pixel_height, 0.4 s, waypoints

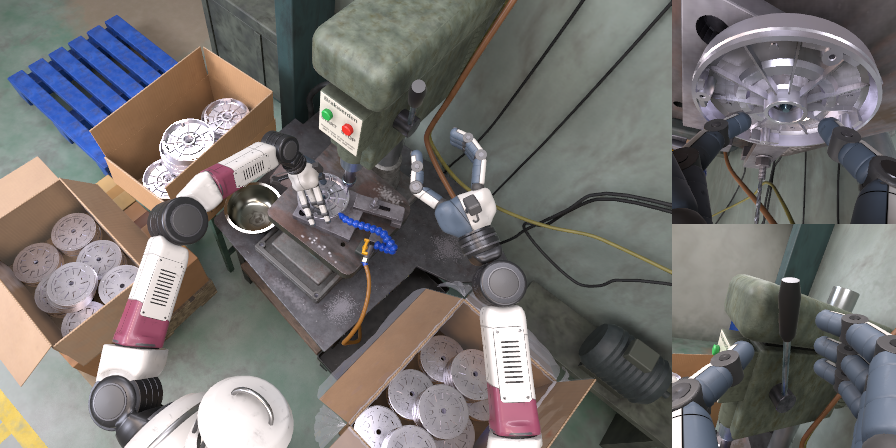R 207 625 460, -37 -22 90, 88 -40 27, 50, tips 0 -34 145, 23 34 146, 0 33 147, -23 33 147. L 35 1153 689, 48 88 0, 1 0 100, 55, tips 0 38 145, 23 -99 132, 0 -35 146, -23 -98 133. Camera 1403, 6 89 45, 100 -6 0

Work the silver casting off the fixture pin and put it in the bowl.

R437150776500500500501t500500500i500500500m500501500r500500500 L315183295500500517497t500498500i500497498m500501501r500496497
